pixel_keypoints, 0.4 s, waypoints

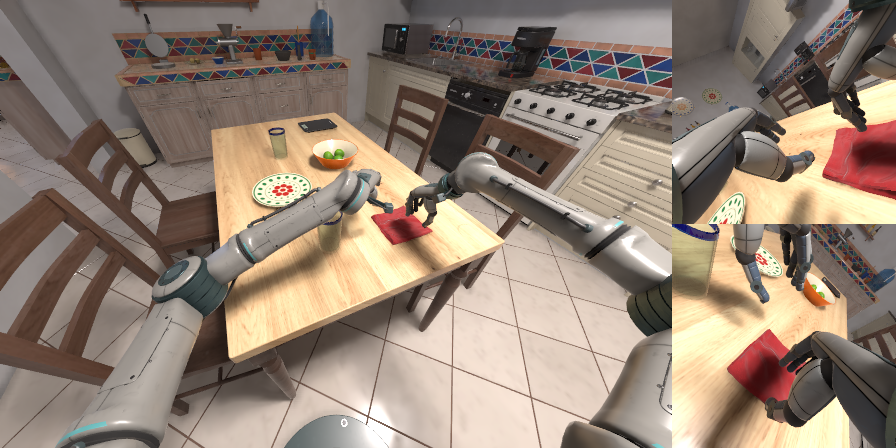R 244 -20 676, 2 76 65, -48 -56 68, 50, tips 15 15 122, 21 79 123, 4 80 123, -13 80 120, -28 82 106. L 105 -84 669, 17 37 91, -33 89 -30, 47, tips 42 -31 122, 22 -95 121, 4 -92 125, -13 -85 120, -28 -82 106. Camera 538, 0 -73 -69

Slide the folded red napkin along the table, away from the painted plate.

R589437500589500495570479504t500499500i500500500m500500500r500500500l500500500 L533422500532466505536447495t515428452i504456474m501444475r496449478l489464478
